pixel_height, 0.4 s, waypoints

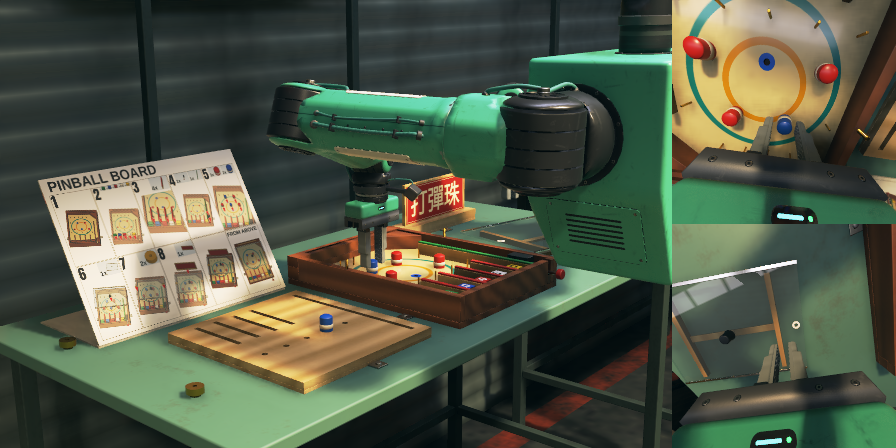R 380 420 2005, 0 100 0, -82 0 -58, 14. L 61 490 1739, 0 100 1, -68 1 -73, 32. Base. Camera 519, -1 23 97, 100 2 0

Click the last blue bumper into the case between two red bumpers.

R509192099 L371256032499500500499 B500500500
